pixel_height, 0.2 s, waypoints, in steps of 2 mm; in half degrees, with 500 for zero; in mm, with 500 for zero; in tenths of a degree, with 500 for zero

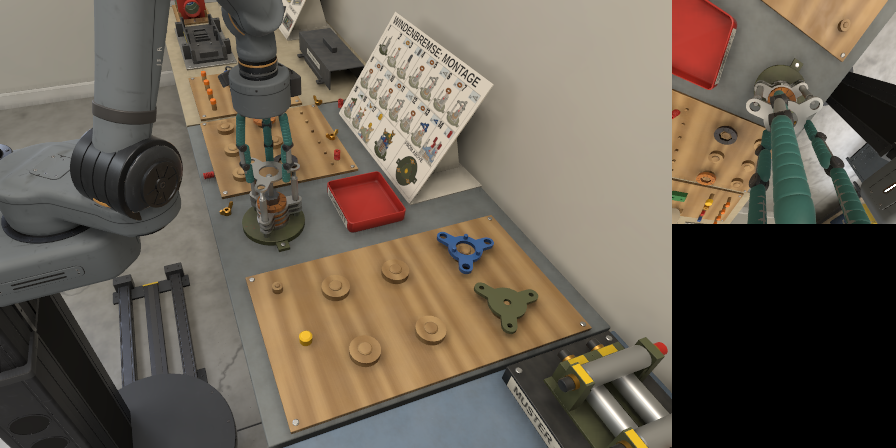R -123 556 752, 0 100 0, 5 0 -100, 63. Base. Camera 1549, 1 68 73, 100 -1 0

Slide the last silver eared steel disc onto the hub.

R268169496500500500491 B500500500
